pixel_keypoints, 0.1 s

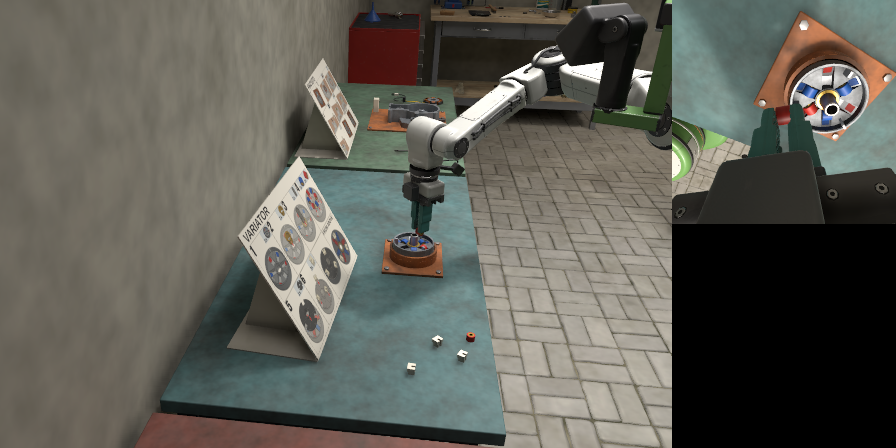R 201 3 1465, 0 89 46, -53 -39 76, 13. Base. Camera 799, 1 -89 -46

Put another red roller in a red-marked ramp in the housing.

R574427529574497531570491525 B500500500
